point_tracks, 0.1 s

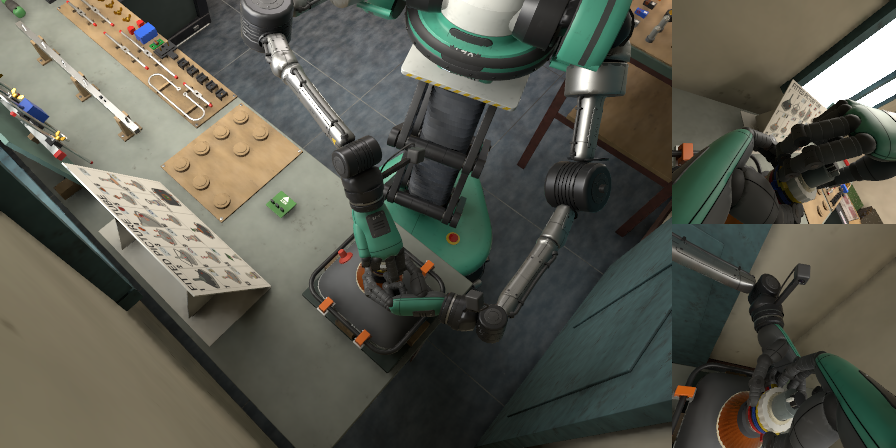R 88 60 964, 0 44 90, 38 83 -41, 56, tips 14 11 124, 24 82 125, 6 83 125, -10 40 66, -22 39 59. L 91 75 986, -46 -75 47, 86 -50 3, 44, tips 15 -18 124, 23 -77 125, 8 -77 125, -10 -43 55, -22 -42 50. Base. Camera 1152, 0 -44 -90
0: (388.0, 227.0, 0.856)
1: (373.8, 237.8, 0.979)
2: (391.1, 272.9, 0.948)
3: (0.014, 0.011, 0.124)
4: (0.024, 0.082, 0.125)
5: (0.006, 0.083, 0.125)
6: (-0.010, 0.040, 0.066)
7: (-0.022, 0.039, 0.059)
10: (416.3, 315.3, 0.929)
11: (397.5, 254.0, 0.987)
12: (368.4, 271.0, 0.985)
13: (0.015, -0.018, 0.124)
14: (0.023, -0.077, 0.125)
15: (0.008, -0.077, 0.125)
16: (-0.010, -0.043, 0.055)
17: (-0.022, -0.042, 0.050)
base: (0.000, 0.000, 0.000)

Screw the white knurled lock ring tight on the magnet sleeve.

0: (388.2, 226.9, 0.856)
1: (373.9, 237.7, 0.979)
2: (391.2, 272.8, 0.948)
7: (-0.021, 0.039, 0.059)
10: (416.6, 315.1, 0.929)
11: (394.4, 255.8, 0.987)
12: (372.2, 268.8, 0.985)
13: (0.017, -0.036, 0.121)
14: (0.022, -0.067, 0.124)
15: (0.006, -0.065, 0.122)
16: (-0.010, -0.043, 0.056)
17: (-0.021, -0.041, 0.051)
